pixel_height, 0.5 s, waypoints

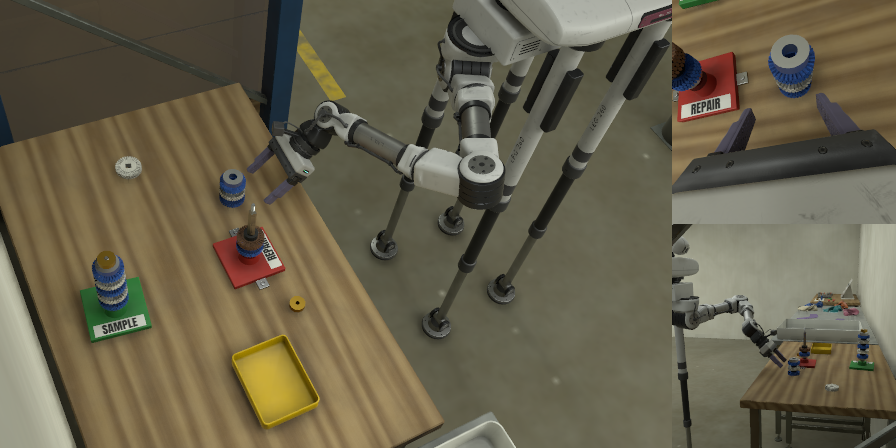R 23 1406 1105, -63 71 -32, -46 0 89, 84. Camera 1457, 11 81 58, 99 -14 0

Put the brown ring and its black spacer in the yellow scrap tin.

R280212083500500500500
